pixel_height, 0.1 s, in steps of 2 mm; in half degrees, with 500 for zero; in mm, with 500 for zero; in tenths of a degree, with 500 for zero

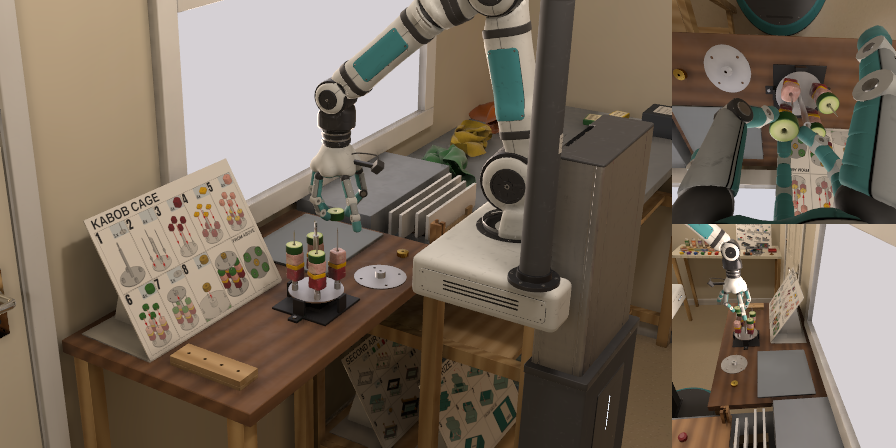R 0 845 1973, 0 100 1, -100 0 -8, 32, tips 0 -23 146, 104 -34 136, 14 20 147, -14 19 147, -104 -34 136. Base. Camera 1918, 0 41 91, 100 0 0

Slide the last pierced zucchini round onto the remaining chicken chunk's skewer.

R337210539499501500485t500502499i500500500m499499500r502498499l500500500
